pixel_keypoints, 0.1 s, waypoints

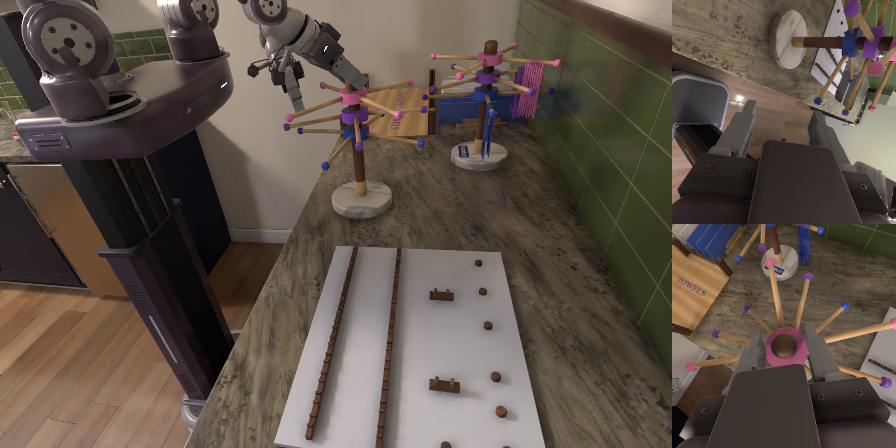R 34 -301 785, 70 33 63, 44 49 -75, 50. L -103 -329 1030, 35 91 -24, -6 -23 -97, 66. Base. Camera 508, -11 -82 -57

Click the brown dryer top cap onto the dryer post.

R464218478500270481516280479 L448266500 B500500500
